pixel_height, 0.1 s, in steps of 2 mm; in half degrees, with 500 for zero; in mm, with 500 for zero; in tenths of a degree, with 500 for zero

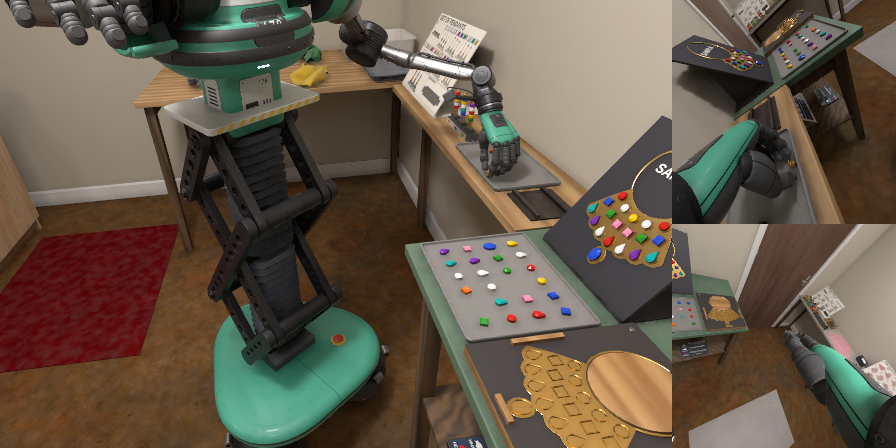R -226 71 418, 0 100 0, 70 0 -72, 30, tips 55 104 74, 27 143 97, 5 153 102, -18 145 97, -40 123 85. L 365 507 1001, 0 100 0, -26 0 97, 21, tips 15 -29 124, 21 -65 126, 4 -65 125, -12 -65 122, -27 -68 110. Base. Camera 1334, -2 55 84, 100 4 0

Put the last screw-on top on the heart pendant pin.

R087042632500500500499t500500500i500500500m500500499r500500500l500500500 L488170410500500500499m500500500r500500500l500500500 B500500500
